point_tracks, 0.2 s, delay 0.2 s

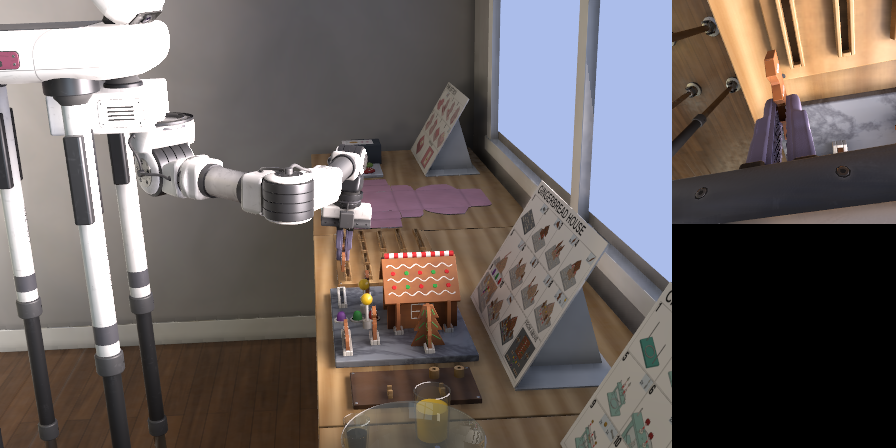R 16 70 1938, -7 95 30, 100 6 5, 6. Base. Camera 1529, -4 -95 -30
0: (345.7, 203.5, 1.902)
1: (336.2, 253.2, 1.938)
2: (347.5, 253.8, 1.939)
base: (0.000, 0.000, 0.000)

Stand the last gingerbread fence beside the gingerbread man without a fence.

0: (347.8, 218.4, 1.815)
1: (336.7, 269.9, 1.850)
2: (347.4, 270.8, 1.851)
